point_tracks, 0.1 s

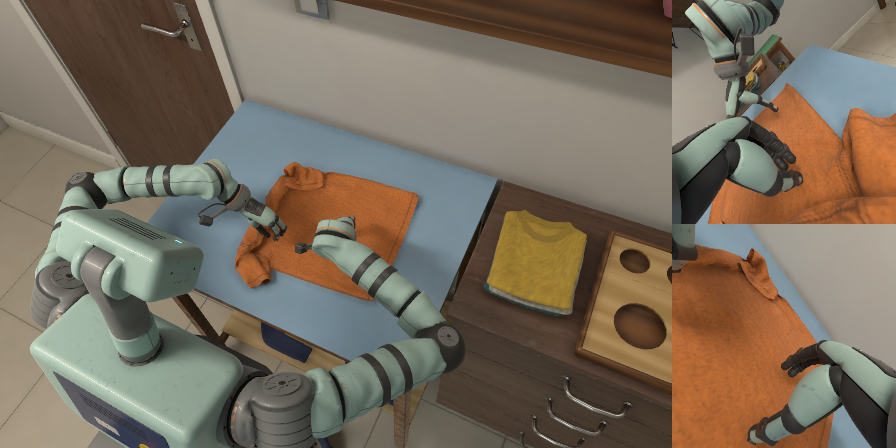R 21 47 1277, 9 55 83, 22 -83 52, 70, tips 13 -2 105, 18 80 105, 4 80 105. L -152 27 1286, 18 56 81, -94 -15 31, 10, tips 12 -28 105, 17 -50 105, 3 -51 105. Base. Camera 1125, -10 -55 -83
0: (339.4, 214.4, 1.177)
1: (339.8, 259.7, 1.254)
2: (347.8, 227.1, 1.301)
3: (0.013, -0.002, 0.105)
4: (0.018, 0.080, 0.105)
5: (0.004, 0.080, 0.105)
10: (255.6, 204.3, 1.189)
11: (264.9, 233.3, 1.291)
12: (276.3, 235.3, 1.282)
13: (0.012, -0.028, 0.105)
14: (0.017, -0.050, 0.105)
15: (0.003, -0.051, 0.105)
base: (0.000, 0.000, 0.000)

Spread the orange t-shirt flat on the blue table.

0: (338.7, 214.6, 1.179)
1: (339.1, 259.7, 1.256)
2: (347.3, 227.2, 1.302)
3: (0.013, -0.003, 0.105)
4: (0.018, 0.081, 0.105)
10: (255.9, 205.3, 1.190)
11: (265.3, 234.2, 1.292)
12: (276.7, 236.2, 1.282)
14: (0.017, -0.051, 0.105)
15: (0.003, -0.051, 0.106)
